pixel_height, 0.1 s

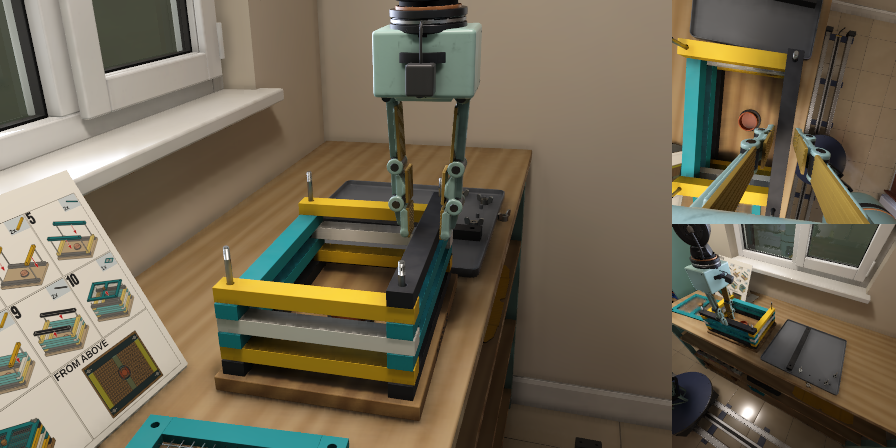R 105 309 790, 0 100 0, 96 0 -29, 38. Base. Camera 492, -2 37 93, 100 5 0

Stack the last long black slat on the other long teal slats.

R425202201500498500500
